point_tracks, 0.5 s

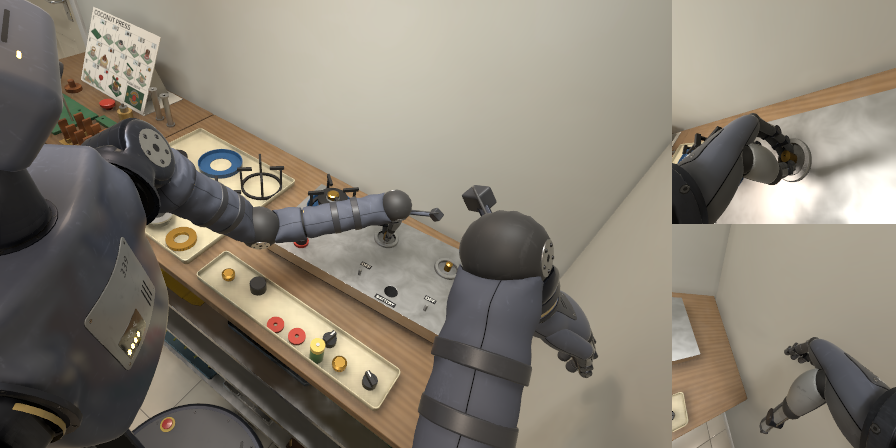R 230 153 499, -9 70 71, 99 2 11, 96, tips 15 -12 123, 21 106 124, 4 106 125, -13 107 122, -28 104 102. L 145 26 1106, -8 70 70, -11 70 -71, 11, tips 15 -33 125, 24 -60 126, 6 -59 126, -10 -40 66, -21 -39 60. Base. Camera 871, 9 -70 -71
0: (565.4, 288.8, 0.414)
1: (473.5, 345.0, 0.493)
2: (560.6, 344.1, 0.505)
3: (0.015, -0.012, 0.123)
4: (0.021, 0.106, 0.124)
5: (0.004, 0.106, 0.125)
6: (-0.013, 0.107, 0.122)
7: (-0.028, 0.104, 0.102)
10: (395.2, 200.3, 1.022)
11: (386.8, 236.3, 1.095)
12: (387.0, 228.3, 1.117)
13: (0.015, -0.033, 0.125)
14: (0.024, -0.060, 0.126)
15: (0.006, -0.059, 0.126)
16: (-0.010, -0.040, 0.066)
17: (-0.021, -0.039, 0.060)
base: (0.000, 0.000, 0.000)

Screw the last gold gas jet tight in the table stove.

0: (565.3, 288.7, 0.414)
1: (473.4, 344.9, 0.493)
2: (560.5, 344.0, 0.505)
10: (394.8, 200.3, 1.023)
11: (383.8, 233.8, 1.102)
12: (389.1, 231.0, 1.112)
13: (0.016, -0.049, 0.119)
14: (0.023, -0.052, 0.123)
15: (0.006, -0.050, 0.122)
16: (-0.010, -0.040, 0.061)
17: (-0.020, -0.039, 0.055)
